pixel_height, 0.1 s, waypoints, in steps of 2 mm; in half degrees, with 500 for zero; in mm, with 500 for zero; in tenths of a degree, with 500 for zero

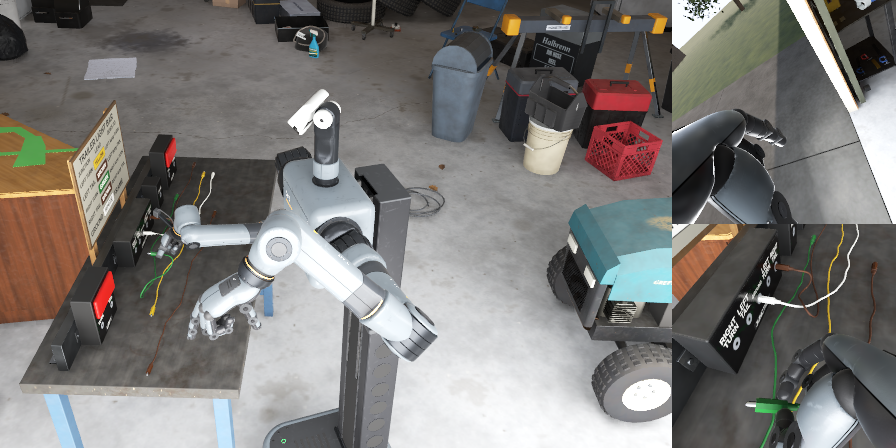R -540 1284 1640, -56 77 -31, 2 38 93, 0, tips 17 33 108, 25 56 110, 6 45 63, -14 43 56. L -178 825 837, 0 100 0, 94 0 34, 71, tips 17 13 122, 29 -105 124, 6 -44 75, -13 -40 67. Base. Camera 2251, 2 57 82, 100 -3 0

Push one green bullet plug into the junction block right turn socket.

R158248474497516499500t502505498i500494496m500500500r500499500 L223330713t500500500i500500500m500500500r500500500 B500500500
